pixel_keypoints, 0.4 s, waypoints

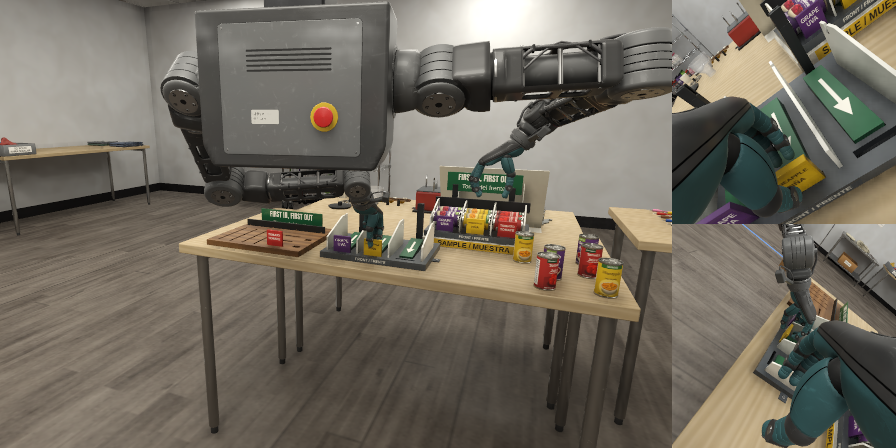R 406 -82 1160, 0 97 24, -94 -9 34, 49, tips 15 15 124, 21 79 126, 4 79 125, -13 79 122. L 111 51 1332, 0 96 27, -39 25 -89, 30, tips 15 -24 124, 24 -69 125, 6 -69 125, -10 -40 65. Base. Camera 431, 0 -97 -24

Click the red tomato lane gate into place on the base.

R658382501670453499639450501t500500500i500500500m500500500r500499500 L538441512542503500548496506t500502500i500498500m500499500r500500501 B500500500
